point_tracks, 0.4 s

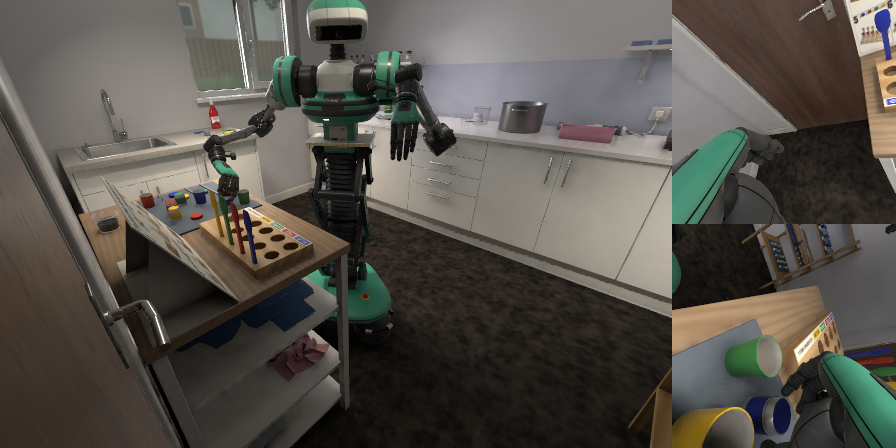R -438 -114 1205, -18 98 7, 88 20 -42, 33, tips 15 14 124, 15 79 125, 6 44 75, -10 40 66, -22 40 59. L 177 -215 880, 3 89 46, 23 -45 86, 96, tips 15 12 123, 21 -106 124, 4 -106 125, -13 -107 122, -28 -104 102. Base. Camera 1347, -3 -89 -46
0: (230.5, 165.0, 1.197)
1: (221.0, 193.7, 1.217)
2: (230.6, 195.8, 1.194)
3: (0.015, 0.014, 0.124)
4: (0.015, 0.079, 0.125)
5: (0.006, 0.044, 0.075)
6: (-0.010, 0.040, 0.066)
7: (-0.022, 0.040, 0.059)
10: (398.5, 106.0, 0.824)
11: (396.6, 145.1, 0.929)
12: (394.3, 154.8, 0.830)
13: (0.015, 0.012, 0.123)
14: (0.021, -0.106, 0.124)
15: (0.004, -0.106, 0.125)
16: (-0.013, -0.107, 0.122)
17: (-0.028, -0.104, 0.102)
base: (0.000, 0.000, 0.000)

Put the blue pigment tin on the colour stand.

0: (230.6, 165.8, 1.198)
1: (223.4, 194.9, 1.213)
2: (228.5, 196.0, 1.201)
3: (0.015, 0.023, 0.124)
4: (0.015, 0.069, 0.125)
5: (0.006, 0.043, 0.074)
7: (-0.021, 0.040, 0.059)
10: (398.4, 106.0, 0.824)
11: (396.6, 145.1, 0.929)
12: (394.3, 154.8, 0.830)
